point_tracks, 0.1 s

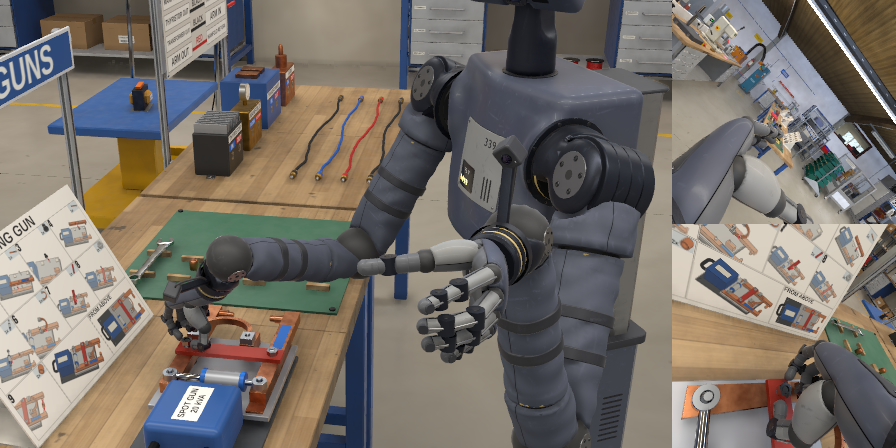R -253 208 1534, 1 91 41, -74 -27 62, 15, tips 18 26 107, 18 68 108, 6 43 71, -10 41 61, -21 40 55. L 55 56 781, -92 14 -37, -40 -27 88, 96, tips 15 12 123, 21 -106 124, 4 -106 125, -13 -107 122, -28 -104 102. Base. Camera 872, -1 -91 -41
0: (182.1, 282.1, 1.485)
1: (194.2, 347.7, 1.523)
2: (181.2, 340.5, 1.544)
3: (0.018, 0.026, 0.107)
4: (0.018, 0.068, 0.108)
5: (0.006, 0.043, 0.071)
6: (-0.010, 0.041, 0.061)
7: (-0.021, 0.040, 0.055)
10: (513.8, 266.2, 0.826)
11: (369.4, 266.3, 0.832)
12: (430.6, 311.0, 0.731)
13: (0.015, 0.012, 0.123)
14: (0.021, -0.106, 0.124)
15: (0.004, -0.106, 0.125)
16: (-0.013, -0.107, 0.122)
17: (-0.028, -0.104, 0.102)
base: (0.000, 0.000, 0.000)

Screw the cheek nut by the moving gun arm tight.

0: (181.6, 282.2, 1.485)
1: (194.6, 347.3, 1.524)
2: (179.9, 341.0, 1.543)
3: (0.018, 0.026, 0.106)
4: (0.017, 0.068, 0.108)
5: (0.006, 0.043, 0.073)
6: (-0.010, 0.041, 0.063)
7: (-0.021, 0.040, 0.057)
10: (513.6, 266.2, 0.826)
11: (369.3, 266.3, 0.832)
12: (430.4, 311.0, 0.731)
